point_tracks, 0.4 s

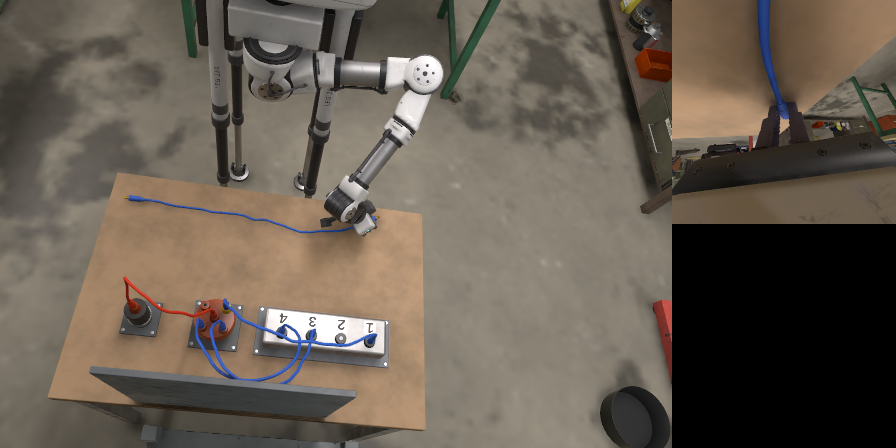R 97 -13 1424, 38 15 91, -46 -83 32, 14. Base. Camera 1256, 16 -44 -88
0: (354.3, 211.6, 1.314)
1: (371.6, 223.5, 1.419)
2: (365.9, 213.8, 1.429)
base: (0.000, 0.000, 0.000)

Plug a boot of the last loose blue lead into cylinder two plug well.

0: (352.6, 204.7, 1.258)
1: (373.1, 218.7, 1.357)
2: (368.8, 213.9, 1.366)
